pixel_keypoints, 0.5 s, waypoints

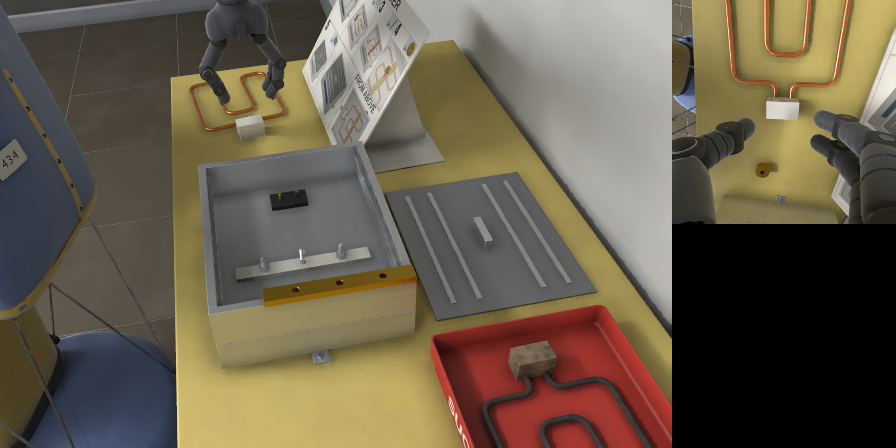R -172 -259 1323, 5 77 63, 95 -23 21, 66, tips 0 -45 176, 15 43 178, -15 43 178. Camera 1580, -5 -76 -65

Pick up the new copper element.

R405266537390354536435339537t500500500i500501500m500500500
